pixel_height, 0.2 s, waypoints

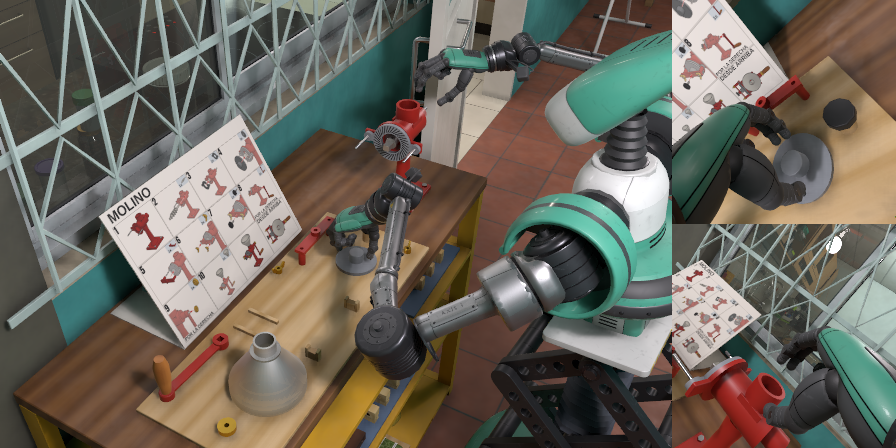R 212 740 1416, -60 80 -3, -80 -60 -5, 50, tips 15 15 124, 24 79 125, 6 80 125, -10 40 66, -21 39 59. L 42 977 1162, 0 100 0, 87 0 -50, 54, tips 15 -12 124, 24 -81 126, 6 -82 125, -10 -40 66, -21 -39 59. Base. Camera 1024, 0 62 79, 100 0 0

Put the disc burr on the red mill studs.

R430092285501500501501t500500500i500500501m500500501r500500500l500500500 L354253031500500500501t500500501m500499500r500500501l500500500 B500500500
